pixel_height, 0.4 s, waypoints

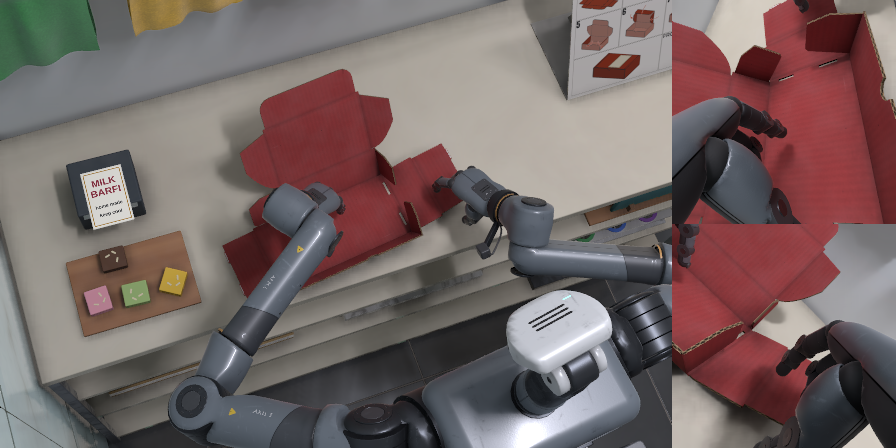R 338 1723 684, -11 98 15, -60 -18 78, 43, tips 17 6 124, 27 87 125, 6 44 75, -13 40 67. L 77 1723 628, -9 99 -13, -59 -16 -79, 71, tips 17 13 122, 29 -106 124, 6 -44 75, -13 -40 67. Base. Camera 1779, 6 94 34, 100 -6 0

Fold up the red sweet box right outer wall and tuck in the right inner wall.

R455194051515514515528t500481498i502518498m500500499r500500500 L333239073500443496499t500500500i500500500m500500500r500501500 B500500500
